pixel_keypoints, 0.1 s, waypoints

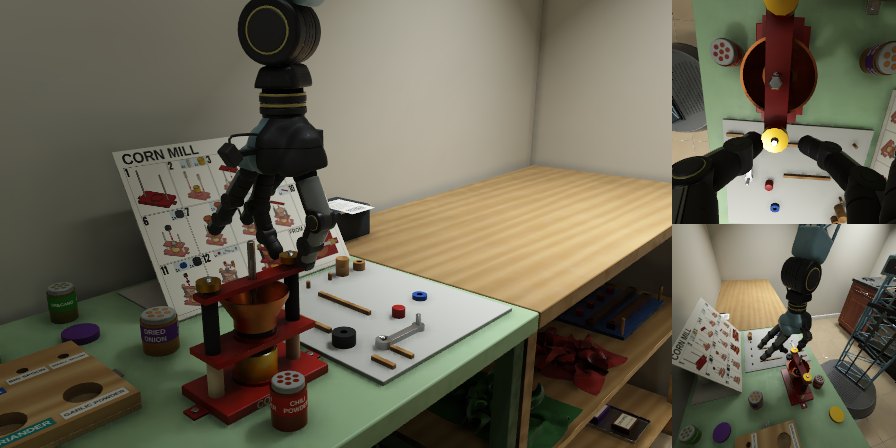R -64 31 820, 1 96 28, -72 -18 67, 36, tips 0 -34 176, 30 123 158, 0 26 178, -30 125 157. Camera 431, -1 -96 -28

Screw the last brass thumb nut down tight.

R430404487445542494424531483t500506499i500502497m500501500r500499500
